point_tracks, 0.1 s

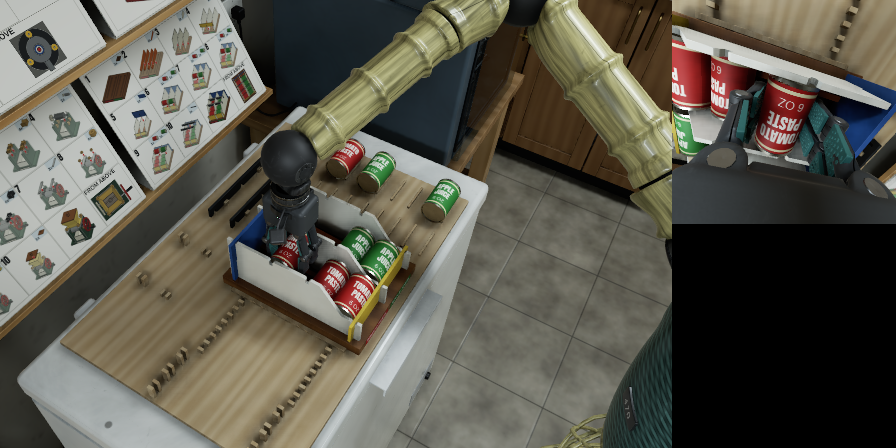R -78 50 1171, -3 65 76, -86 -40 32, 53. Camera 1884, 4 -66 -75
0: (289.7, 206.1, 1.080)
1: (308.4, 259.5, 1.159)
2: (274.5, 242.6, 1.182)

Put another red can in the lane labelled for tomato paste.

0: (290.6, 214.6, 1.095)
1: (306.6, 265.7, 1.176)
2: (277.5, 251.1, 1.196)
